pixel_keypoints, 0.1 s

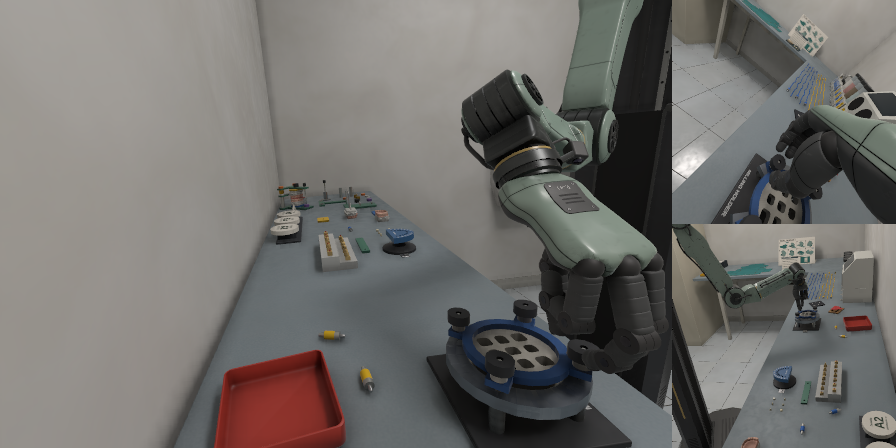R 250 112 321, 8 97 25, 13 24 -96, 32, tips 20 31 149, 31 82 150, 8 82 150, -13 49 80. Camera 317, -8 -96 -25

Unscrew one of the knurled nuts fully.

R748470533721618529750658535t500500500i500501500m500500500r500500499
